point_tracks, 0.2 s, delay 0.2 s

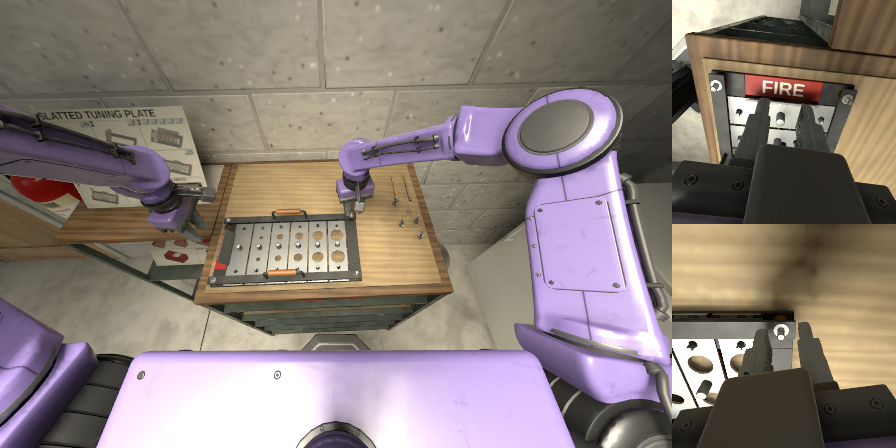R 52 -45 695, 1 53 85, 97 -20 12, 28. L -354 19 576, 0 54 84, 4 -84 53, 28. Base. Head 0 58. Camera 629, 0 -53 -85
0: (354.4, 181.9, 0.593)
1: (344.2, 209.9, 0.692)
2: (359.2, 206.9, 0.698)
10: (167.7, 201.8, 0.475)
11: (200.5, 222.6, 0.589)
12: (193.7, 238.8, 0.563)
base: (0.000, 0.000, 0.000)
head: (-0.003, 1.011)

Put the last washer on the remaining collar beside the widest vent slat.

0: (389.3, 173.4, 0.585)
1: (374.9, 204.5, 0.681)
2: (387.7, 198.2, 0.694)
10: (167.8, 201.9, 0.474)
11: (200.6, 222.6, 0.589)
12: (193.7, 238.8, 0.563)
